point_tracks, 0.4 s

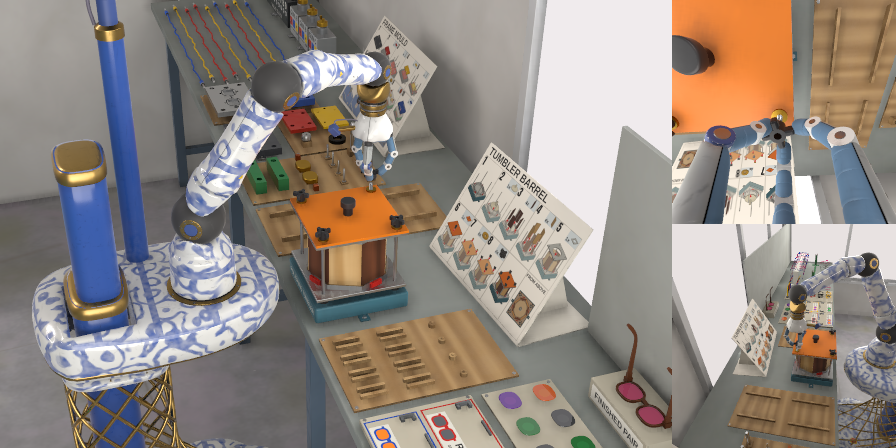R 82 -122 2279, 0 85 53, 27 -51 82, 24, tips 0 -21 146, 16 9 146, -17 10 145. Base. Camera 1349, 0 -85 -53
0: (371.9, 122.5, 2.215)
1: (368.5, 174.1, 2.261)
2: (373.1, 165.3, 2.297)
3: (0.000, -0.021, 0.146)
4: (0.016, 0.009, 0.146)
5: (-0.017, 0.010, 0.145)
base: (0.000, 0.000, 0.000)

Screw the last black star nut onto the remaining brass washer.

0: (372.5, 123.8, 2.219)
1: (369.3, 173.9, 2.270)
2: (372.3, 168.2, 2.293)
3: (0.000, 0.002, 0.135)
4: (-0.008, -0.010, 0.129)
5: (0.007, -0.007, 0.130)
